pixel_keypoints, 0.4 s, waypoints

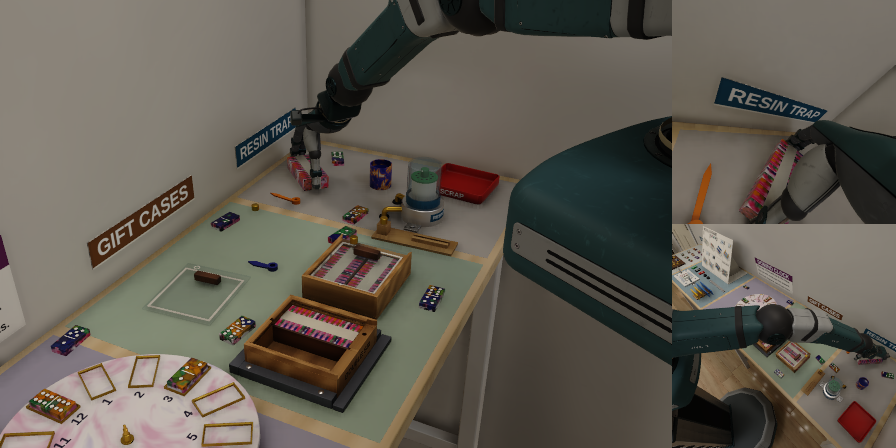R -57 -104 1337, -13 87 48, -35 -49 80, 96, tips 15 -13 123, 21 106 124, 4 105 125. Base. Camera 599, 0 -87 -50

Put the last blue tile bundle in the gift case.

R475285457478398461459362458t500513503i500492503m500493501 B500500500
